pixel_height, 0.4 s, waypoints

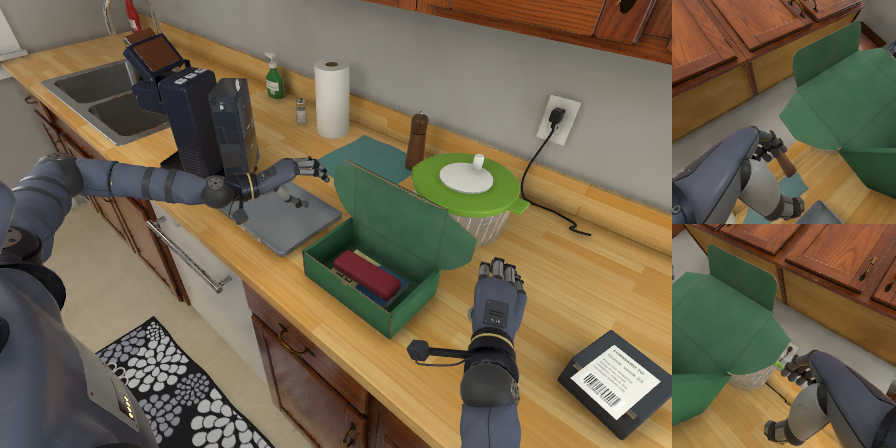R 254 571 468, 25 64 72, 22 -77 61, 66, tips 15 6 124, 21 87 126, 4 87 125, -12 88 122, -28 90 109. L -61 570 776, 72 64 27, -60 77 -23, 66, tips 15 -6 124, 21 -87 125, 4 -87 125, -13 -87 122, -27 -89 109. Base. Camera 685, -1 66 75, 100 1 0

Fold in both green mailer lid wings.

R473280111500500500501t500500500i500501500m500500500r500500500l500500500 L325193112500500500499t500499500i500500500m500499500r500500500 B500500500
